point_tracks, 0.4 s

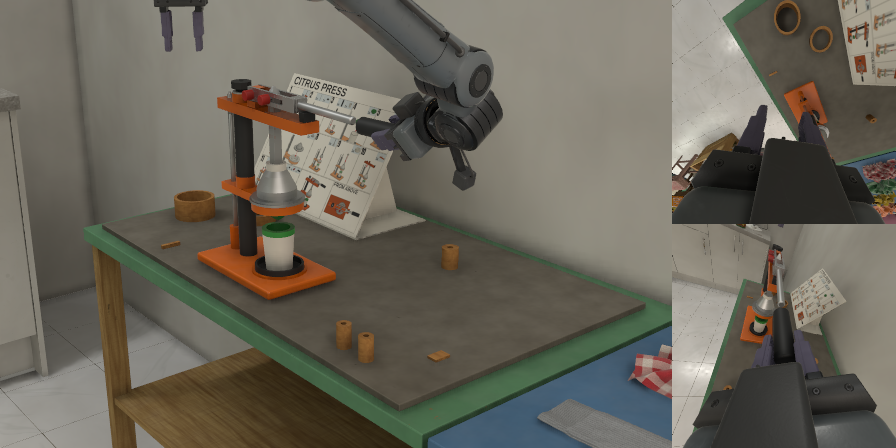R 81 -136 1440, -43 1 90, 68 -66 33, 29. L -289 -342 1847, 1 94 33, 100 -1 0, 47. Base. Camera 1467, -1 -94 -33
0: (431.7, 122.8, 1.331)
1: (378.6, 141.7, 1.431)
2: (400.4, 121.0, 1.448)
10: (178.9, -21.5, 1.807)
11: (200.5, 43.1, 1.847)
12: (165.3, 43.5, 1.847)
base: (0.000, 0.000, 0.000)

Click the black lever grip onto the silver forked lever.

0: (427.9, 122.1, 1.338)
1: (381.7, 133.9, 1.443)
2: (390.6, 125.6, 1.449)
10: (178.9, -21.4, 1.806)
11: (200.5, 43.1, 1.847)
12: (165.4, 43.5, 1.846)
